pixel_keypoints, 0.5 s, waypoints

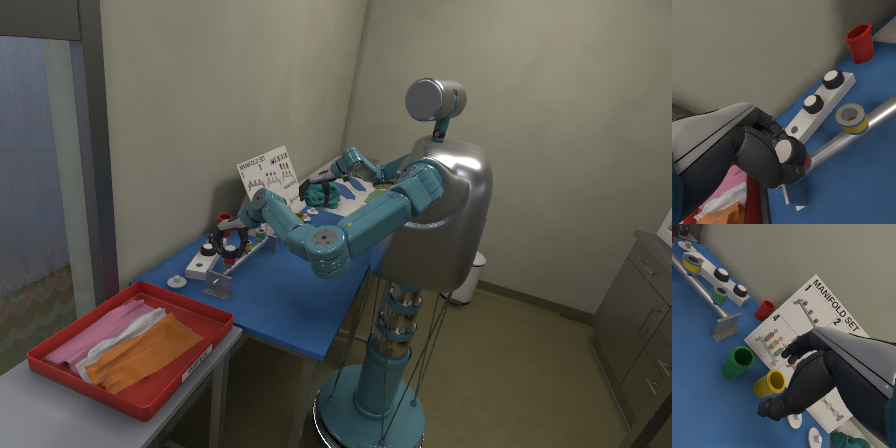R -86 -89 1498, -23 88 42, -96 -27 4, 75, tips 15 2 124, 21 92 125, 4 92 125. L -319 82 1168, -20 89 42, 95 28 -14, 40, tips 16 -17 124, 20 -73 125, 3 -71 124. Base. Camera 724, 17 -89 -41

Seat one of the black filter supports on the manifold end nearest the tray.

R482421500488469500464459500t500500500i500500500m500500500 L396496507399552507386546506t506445474i501536485m502519494 B500500500
